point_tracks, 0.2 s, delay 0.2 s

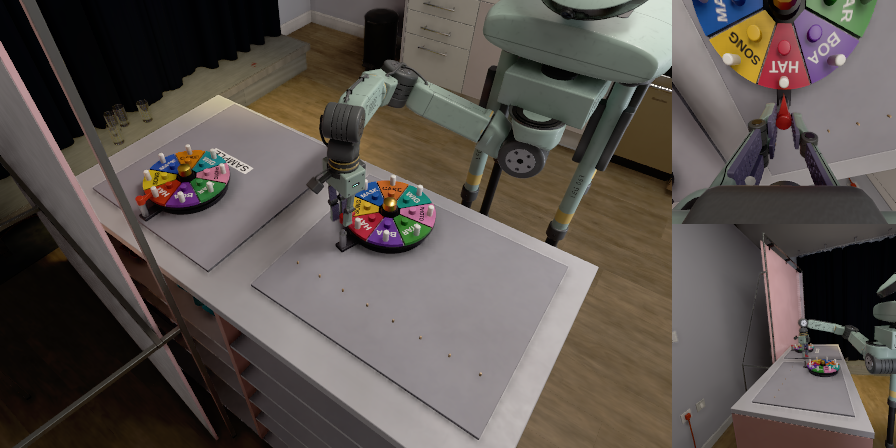R 17 -20 1038, 1 69 72, 58 58 -57, 18. Base. Camera 855, -1 -69 -72
0: (342.6, 173.1, 0.952)
1: (337.6, 209.3, 1.049)
2: (347.4, 218.9, 1.027)
base: (0.000, 0.000, 0.000)

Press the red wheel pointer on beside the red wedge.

0: (342.1, 178.6, 0.961)
1: (339.4, 216.2, 1.053)
2: (344.6, 221.3, 1.042)
